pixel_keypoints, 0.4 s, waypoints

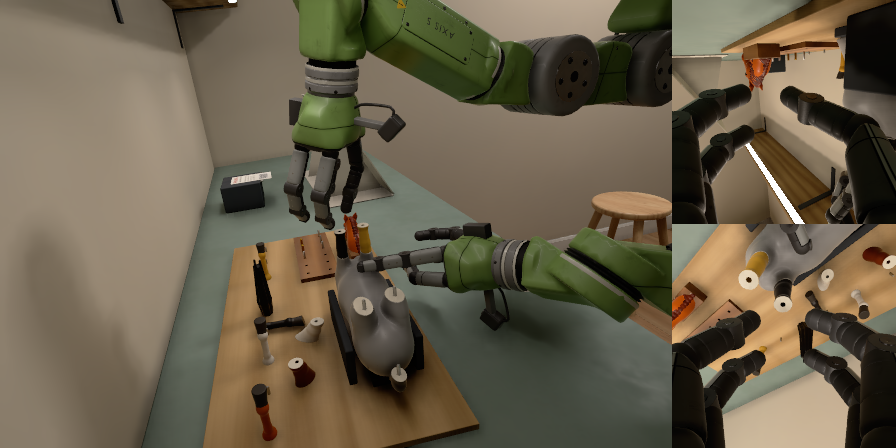R -14 -21 520, -5 86 50, -46 42 -78, 33, tips 18 -25 147, 18 24 146, -18 24 147, -18 -24 147. L 111 45 589, -61 -2 80, -77 26 -58, 21, tips 18 4 145, 18 -33 147, -18 -33 146, -18 107 125. Base. Camera 359, -12 -92 -38

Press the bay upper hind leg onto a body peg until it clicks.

R468352399481484418452511410t500500500i500501500m500500500r500499500 L645567507564564506584546509t500500500i500500500m500500500r500499501 B500500500
